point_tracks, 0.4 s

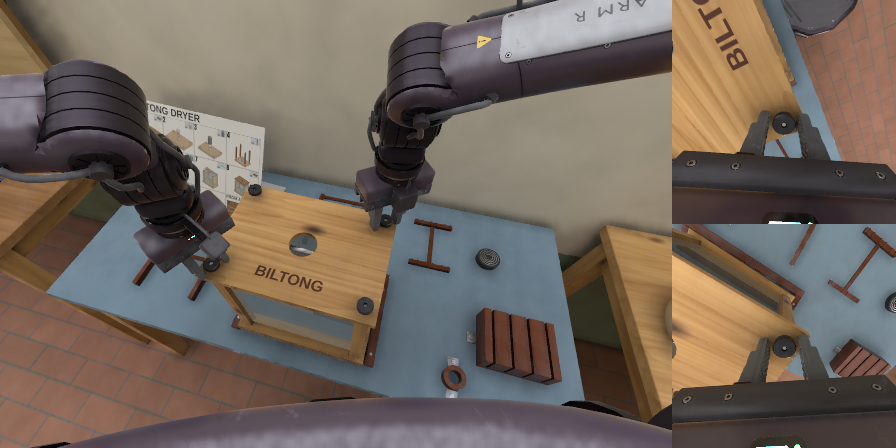R 89 -7 543, 0 59 81, 93 -29 21, 33. L -203 64 492, 0 58 81, -71 57 -41, 33. Base. Head -4 54. Camera 739, 0 -58 -81
0: (395.4, 170.0, 0.446)
1: (371.2, 223.0, 0.538)
2: (397.6, 214.7, 0.549)
10: (179.0, 218.3, 0.394)
11: (195.4, 272.8, 0.481)
12: (223.9, 252.4, 0.503)
base: (0.000, 0.000, 0.000)
head: (-0.068, 0.942)

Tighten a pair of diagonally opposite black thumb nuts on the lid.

0: (395.7, 169.7, 0.447)
1: (380.5, 229.9, 0.529)
2: (388.6, 208.0, 0.558)
10: (179.0, 218.2, 0.394)
11: (206.8, 277.2, 0.476)
12: (212.7, 248.5, 0.507)
